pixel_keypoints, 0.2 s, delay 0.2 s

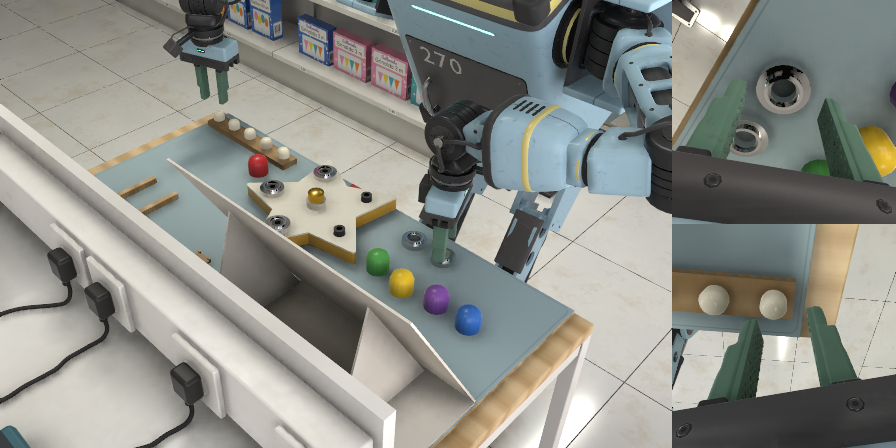R -248 -263 1503, 1 79 62, -89 -28 37, 34. L 173 29 1181, 1 78 62, -38 58 -72, 54. Base. Camera 809, -1 -78 -62

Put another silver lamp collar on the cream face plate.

R371224500 L611453514599563514611522513
